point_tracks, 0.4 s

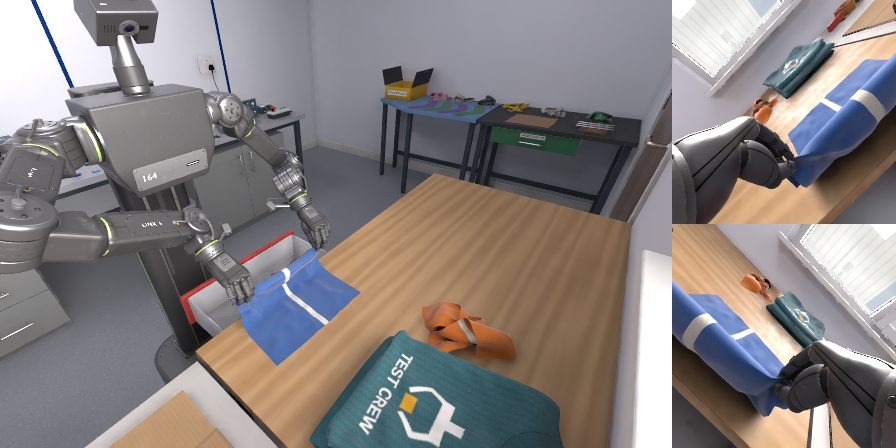R -216 170 753, 14 87 47, 82 16 -55, 0, tips 14 38 101, 17 50 105, 4 47 104, -11 45 102, -23 46 92. L -58 63 911, 13 88 45, -69 -25 68, 0, tips 15 -36 102, 18 -49 106, 3 -46 104, -10 -42 102, -23 -45 92. Base. Camera 1412, -3 -84 -54
0: (228.8, 252.8, 0.697)
1: (241.2, 293.4, 0.759)
2: (246.7, 295.9, 0.748)
3: (0.014, 0.038, 0.101)
4: (0.017, 0.050, 0.105)
5: (0.004, 0.047, 0.104)
6: (-0.011, 0.045, 0.102)
7: (-0.023, 0.046, 0.092)
10: (308.0, 207.1, 0.857)
11: (312.6, 244.0, 0.918)
12: (317.1, 246.1, 0.904)
13: (0.015, -0.036, 0.102)
14: (0.018, -0.049, 0.106)
15: (0.003, -0.046, 0.104)
16: (-0.010, -0.042, 0.102)
17: (-0.023, -0.045, 0.092)
base: (0.000, 0.000, 0.000)

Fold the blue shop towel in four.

0: (231.4, 257.7, 0.703)
1: (242.1, 297.1, 0.766)
2: (247.6, 299.8, 0.756)
3: (0.014, 0.047, 0.097)
4: (0.017, 0.041, 0.102)
5: (0.004, 0.046, 0.103)
7: (-0.023, 0.047, 0.092)
10: (309.2, 211.7, 0.862)
11: (312.7, 247.5, 0.926)
12: (317.3, 249.8, 0.912)
13: (0.015, -0.048, 0.097)
14: (0.017, -0.039, 0.101)
15: (0.004, -0.044, 0.103)
